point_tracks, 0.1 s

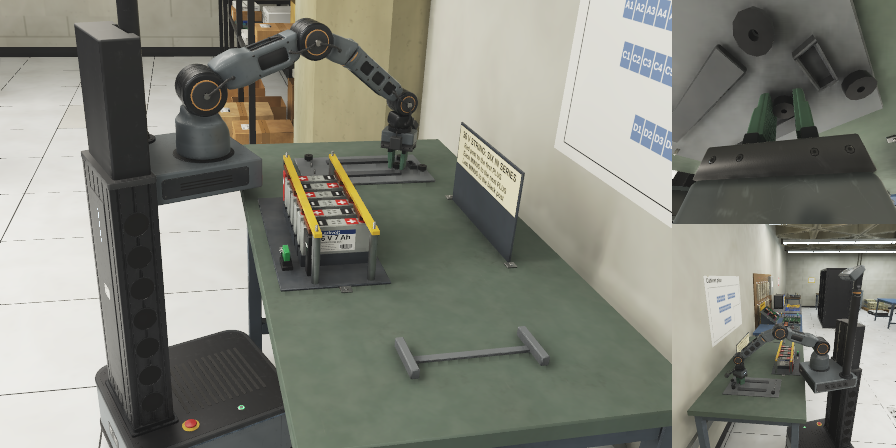R 181 -179 2082, -4 91 42, 95 17 -27, 24. Base. Camera 739, 4 -90 -42
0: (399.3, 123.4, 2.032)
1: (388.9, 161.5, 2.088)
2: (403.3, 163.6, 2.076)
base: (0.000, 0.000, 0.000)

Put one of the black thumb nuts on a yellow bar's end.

0: (399.5, 122.7, 2.031)
1: (393.0, 161.4, 2.083)
2: (399.6, 162.4, 2.078)
